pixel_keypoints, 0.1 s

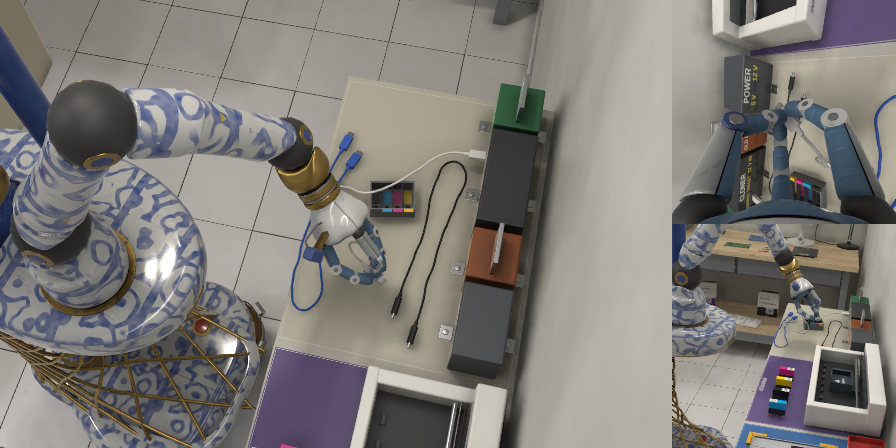R 59 73 1263, 51 75 42, -49 -15 86, 5, tips 0 -5 141, 13 2 145, -13 2 144. Base. Camera 1303, -4 -43 -90

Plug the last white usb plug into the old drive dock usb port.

R509472502558549508549548504t500503499i481497490m519497490 B500500500
